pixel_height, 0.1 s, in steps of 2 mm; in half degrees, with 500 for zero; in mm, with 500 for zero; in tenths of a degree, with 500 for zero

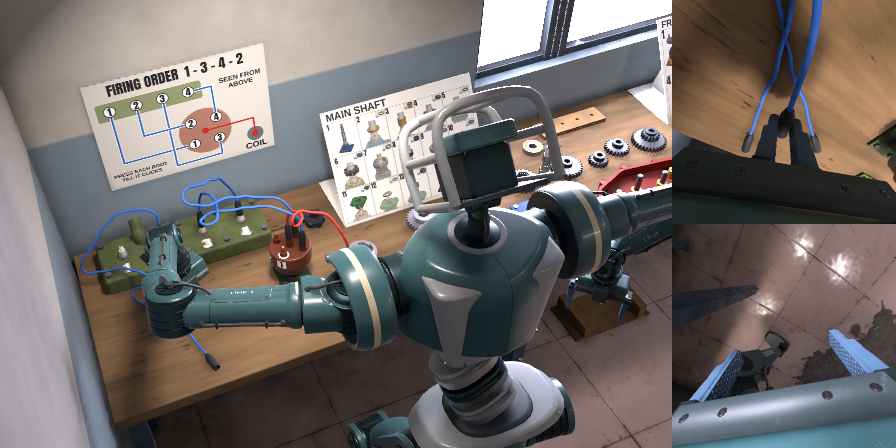R 568 1515 1215, 0 100 0, 92 0 -39, 110. L -368 1387 1148, 15 99 -5, 69 -7 72, 16. Base. Camera 2211, -2 70 71, 100 3 0

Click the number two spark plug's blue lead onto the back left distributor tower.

R594309348 L203296429523514508492
